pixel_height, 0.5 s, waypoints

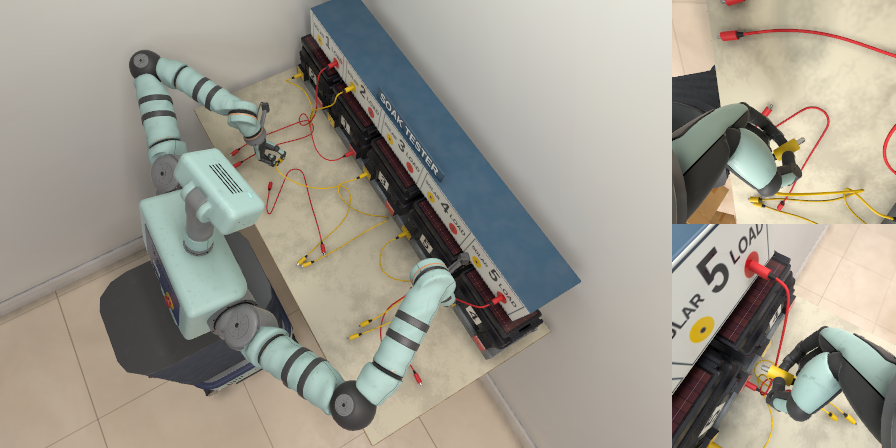R 279 1031 276, 10 74 66, 40 58 -71, 2, tips 14 27 90, 16 45 93, 6 38 53. L -133 1161 676, 84 50 -23, 54 -83 14, 1, tips 15 -29 89, 16 -47 91, 5 -38 52. Base. Camera 1265, 2 93 38, 100 -2 0

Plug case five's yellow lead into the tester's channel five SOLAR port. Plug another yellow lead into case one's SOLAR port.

R442279235499500500498t502515492i503484489m500501498 L279149091547549494499t504479486i505520483m500500501 B500500500
